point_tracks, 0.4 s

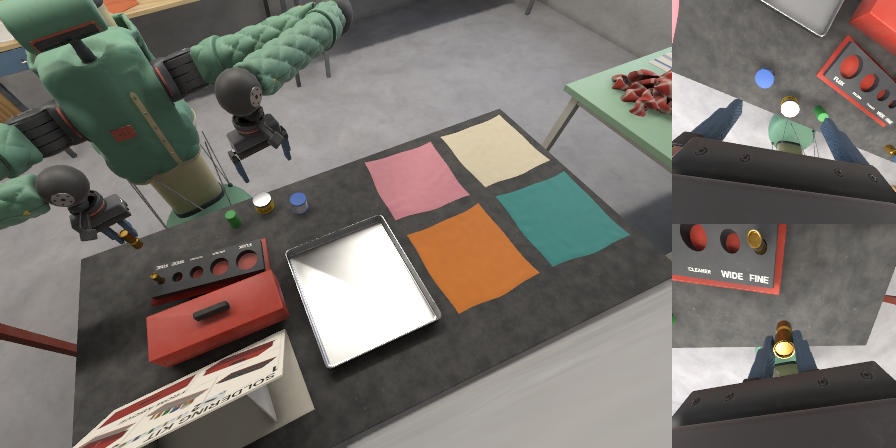R -559 31 842, 8 53 84, -82 51 -25, 25. L -174 -146 792, 7 53 84, -82 51 -25, 110. Base. Camera 805, -8 -53 -84
0: (92.9, 208.8, 0.741)
1: (133.7, 230.2, 0.848)
2: (117.0, 239.0, 0.837)
10: (251.3, 127.0, 0.690)
11: (242.4, 177.1, 0.775)
12: (287.8, 152.9, 0.808)
base: (0.000, 0.000, 0.000)

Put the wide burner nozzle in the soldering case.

0: (109.6, 222.2, 0.716)
1: (148.9, 242.9, 0.822)
2: (133.3, 251.4, 0.812)
10: (251.5, 127.3, 0.691)
11: (242.6, 177.3, 0.775)
12: (288.0, 153.2, 0.808)
